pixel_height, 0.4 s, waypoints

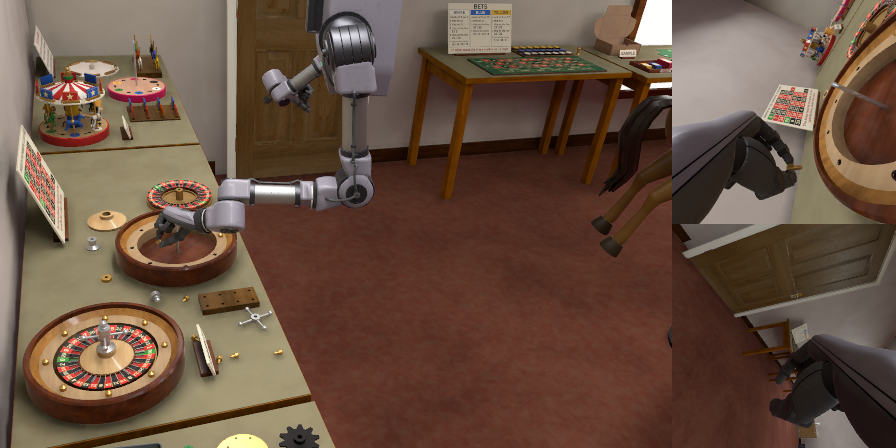R -32 889 2404, 66 74 13, 6 -22 97, 10, tips 15 29 124, 22 64 126, 5 44 74, -11 40 66, -27 38 59. L -378 927 1440, -63 76 -14, 65 43 -62, 1, tips 15 -35 124, 21 -57 125, 5 -45 63, -12 -43 56, -28 -41 51. Base. Camera 1078, 4 50 86, 100 -9 0

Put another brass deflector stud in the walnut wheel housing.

R307106189500500500501t500500500i501500500m500500500r500500500l500500500 L151238136480529506499t502490497i499509497m500500500r500500500l500500500 B500500500
